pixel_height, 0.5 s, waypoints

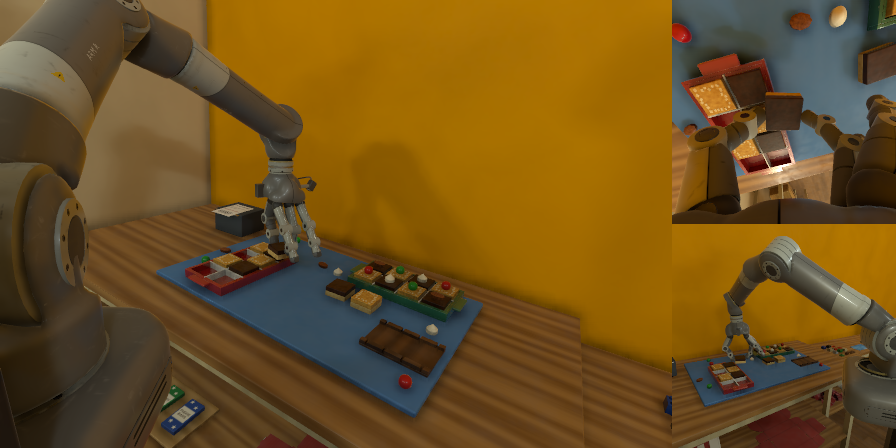R -107 342 843, 5 100 -7, 61 -8 -79, 47, tips 0 -37 176, 30 111 167, 0 34 178, -30 111 168. Base. Camera 437, 3 32 95, 100 -9 0

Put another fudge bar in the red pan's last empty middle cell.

R247237085500468500485t500502499i500500500m500495499r500500500
